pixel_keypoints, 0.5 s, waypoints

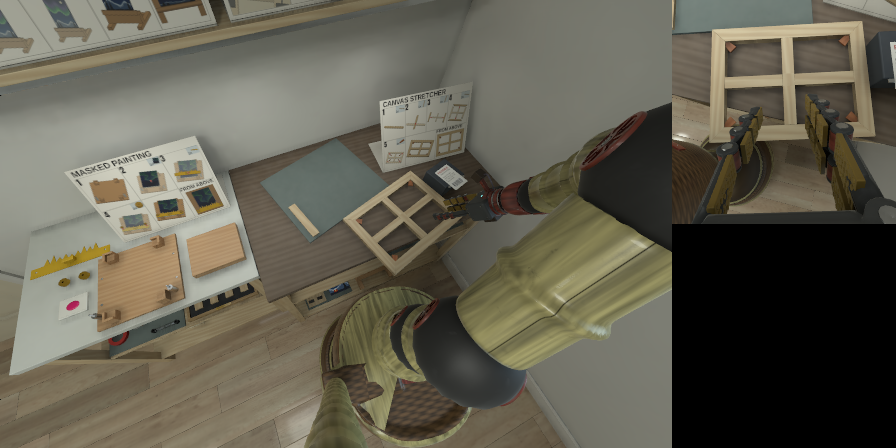R 346 -42 794, -32 7 94, 78 -55 30, 50. Base. Camera 912, 0 -47 -88

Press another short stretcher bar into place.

done
